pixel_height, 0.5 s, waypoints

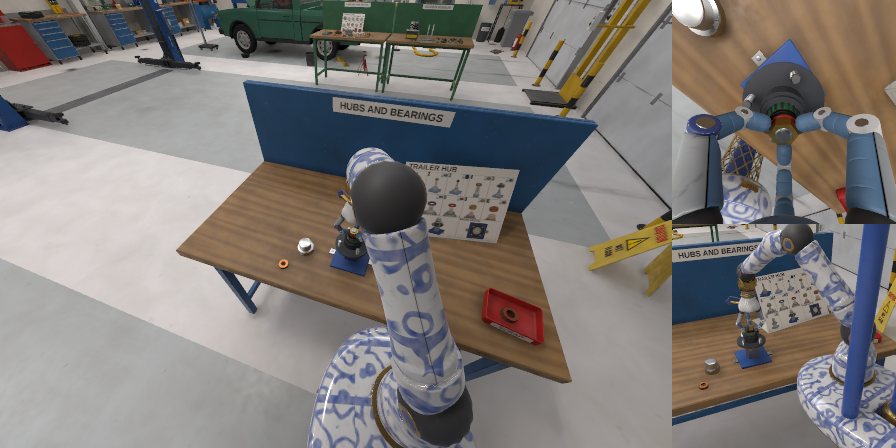R 63 607 500, 0 100 0, 100 0 5, 31, tips 0 -24 133, 20 11 133, -20 12 133. Base. Camera 760, 0 75 67, 100 0 0

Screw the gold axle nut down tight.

R353232155500499500491t500506500i495498500m504497500 B500500500
